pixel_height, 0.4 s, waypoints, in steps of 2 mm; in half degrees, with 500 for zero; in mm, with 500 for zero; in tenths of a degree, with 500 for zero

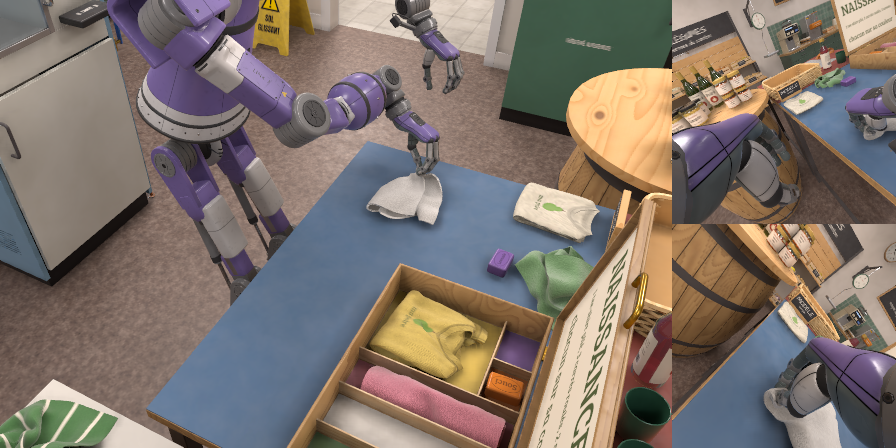R 213 871 1193, 0 96 -29, 88 -14 -45, 0, tips 15 45 122, 22 57 126, 4 57 125, -13 51 122. L 270 768 1405, -1 97 -25, -79 14 59, 34, tips 15 -22 124, 21 -71 126, 4 -71 125, -12 -72 122. Base. Camera 1699, 0 66 75, 100 0 0

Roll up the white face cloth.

R421166412500500500509t500488503i499503499m500504500r500509500 L437086466500500500499t500500500i500500500m500499500r500499500
